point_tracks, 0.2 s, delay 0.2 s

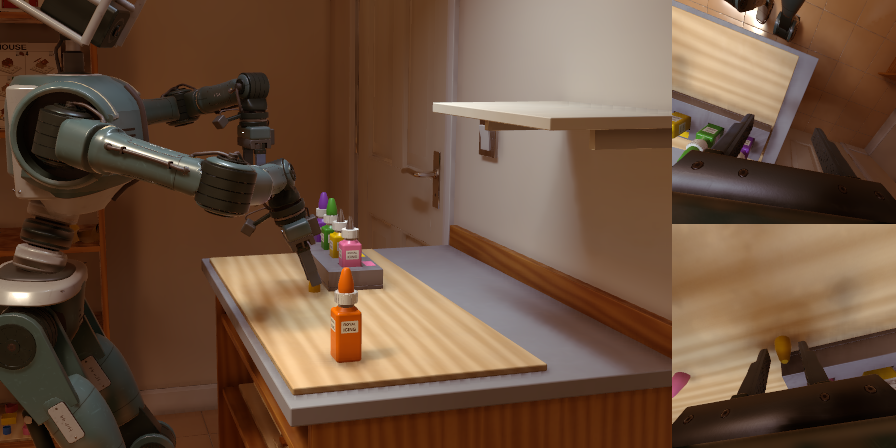R -45 102 1763, 33 91 24, -19 -19 96, 40. L -185 -102 2060, 1 98 17, -37 -16 91, 80. Base. Camera 1320, 0 -98 -18
0: (290.7, 218.9, 1.734)
1: (314.3, 279.0, 1.734)
2: (309.1, 271.5, 1.792)
10: (252.4, 125.0, 2.039)
11: (247.4, 175.5, 2.106)
12: (260.1, 180.6, 2.014)
base: (0.000, 0.000, 0.000)

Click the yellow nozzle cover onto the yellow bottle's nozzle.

0: (290.5, 222.4, 1.735)
1: (313.1, 280.9, 1.747)
2: (309.8, 276.4, 1.782)
10: (252.4, 125.0, 2.039)
11: (247.3, 175.5, 2.106)
12: (260.1, 180.5, 2.014)
